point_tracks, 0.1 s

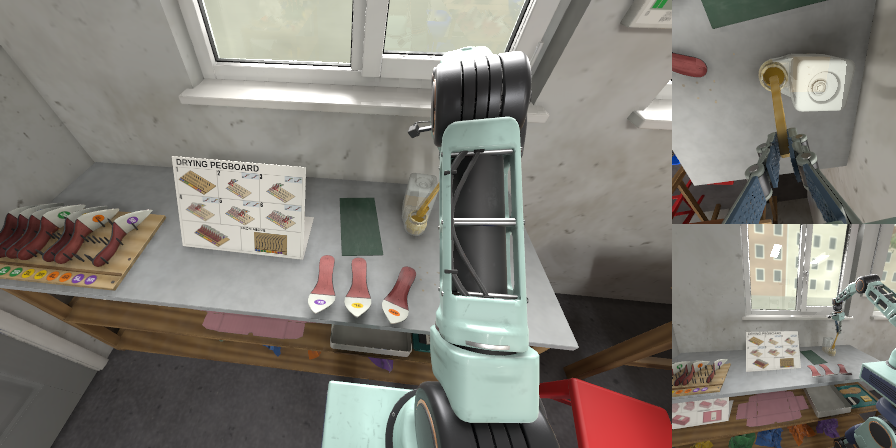R 324 -141 810, 27 61 74, -6 -76 65, 13. Base. Head 6 49. Camera 762, 0 -66 -75
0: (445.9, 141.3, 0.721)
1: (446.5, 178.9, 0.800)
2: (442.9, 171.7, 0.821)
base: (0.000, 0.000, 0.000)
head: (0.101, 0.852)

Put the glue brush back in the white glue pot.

0: (445.2, 140.6, 0.720)
1: (445.8, 178.0, 0.799)
2: (442.6, 171.5, 0.818)
head: (0.098, 0.850)
